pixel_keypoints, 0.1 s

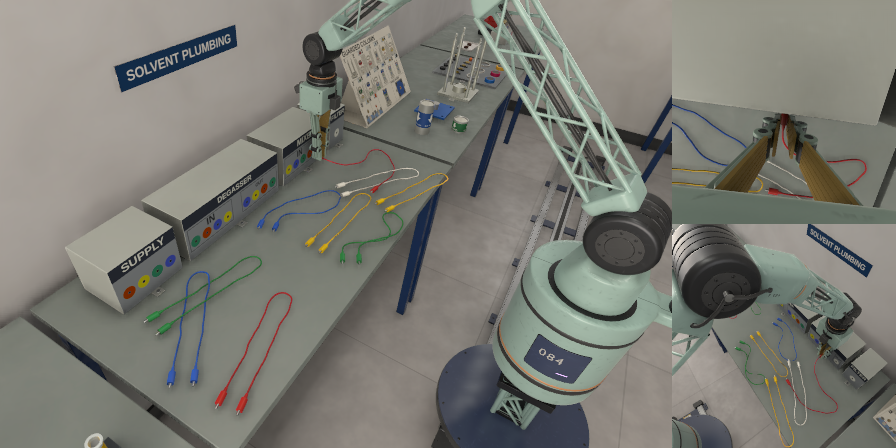R -55 -239 1443, -5 76 65, 52 -54 67, 12. Camera 1651, 5 -76 -65

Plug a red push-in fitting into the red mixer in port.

R482340501480392504483388498
